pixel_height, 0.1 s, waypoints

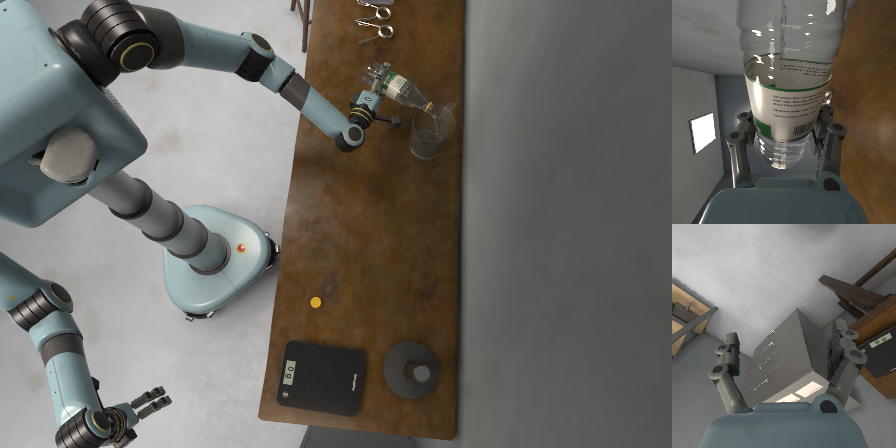R -454 1053 -151, 0 100 0, 77 0 64, 104. L 129 1046 740, 46 1 89, -1 100 -1, 55. Camera 1233, -1 96 27, 100 1 0

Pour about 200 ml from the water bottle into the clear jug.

R141414180 L385071189501500500492
